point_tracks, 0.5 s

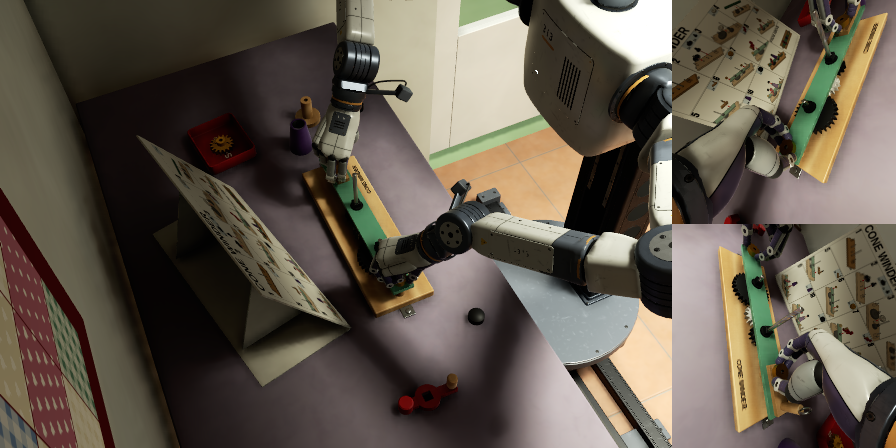R 9 -110 1556, -5 53 85, -31 80 -52, 18, tips 16 30 124, 24 63 125, 7 64 126, -10 42 56, -22 42 51. L 115 95 1406, 6 61 79, 97 16 -20, 18, tips 16 -30 124, 24 -63 125, 6 -64 125, -10 -42 57, -22 -42 51. Base. Camera 1252, -6 -60 -80
0: (343.2, 130.0, 1.455)
1: (342.7, 160.6, 1.566)
2: (336.7, 175.3, 1.546)
3: (0.016, 0.030, 0.124)
4: (0.024, 0.063, 0.125)
5: (0.007, 0.064, 0.126)
6: (-0.010, 0.042, 0.056)
7: (-0.022, 0.042, 0.051)
10: (399.4, 236.1, 1.311)
11: (409.6, 277.6, 1.402)
12: (388.7, 273.8, 1.410)
13: (0.016, -0.030, 0.124)
14: (0.024, -0.063, 0.125)
15: (0.006, -0.064, 0.125)
16: (-0.010, -0.042, 0.057)
17: (-0.022, -0.042, 0.051)
base: (0.000, 0.000, 0.000)

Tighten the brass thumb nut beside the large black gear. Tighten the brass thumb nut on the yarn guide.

0: (336.6, 132.9, 1.451)
1: (344.2, 165.2, 1.559)
2: (334.1, 170.3, 1.554)
3: (0.017, 0.055, 0.115)
4: (0.022, 0.051, 0.121)
5: (0.005, 0.047, 0.118)
6: (-0.010, 0.043, 0.056)
7: (-0.021, 0.042, 0.051)
10: (399.2, 236.9, 1.310)
11: (403.4, 280.3, 1.400)
12: (394.2, 272.3, 1.411)
13: (0.015, -0.055, 0.114)
14: (0.022, -0.050, 0.121)
15: (0.006, -0.051, 0.120)
17: (-0.021, -0.042, 0.051)
